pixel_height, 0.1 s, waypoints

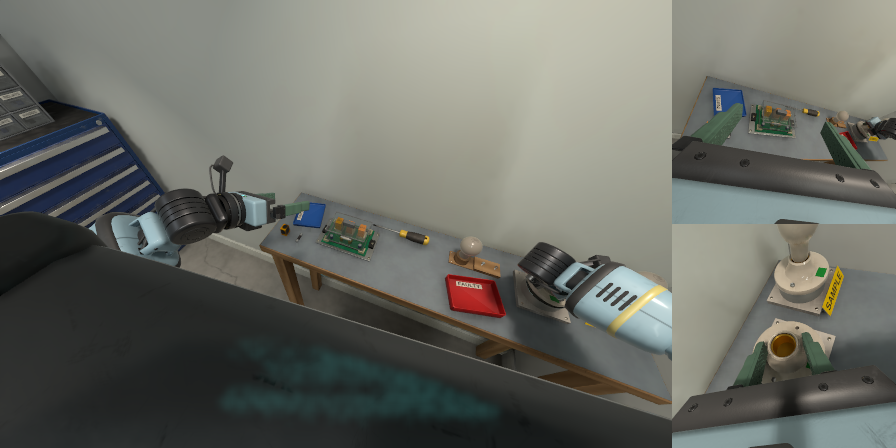R 598 560 279, 72 69 13, 16 2 -99, 49. L -117 362 387, 61 44 66, 79 -28 -55, 110. Base. Camera 641, 0 75 66, 100 0 0

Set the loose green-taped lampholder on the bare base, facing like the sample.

R557282081499499500490 L286200280 B500500500
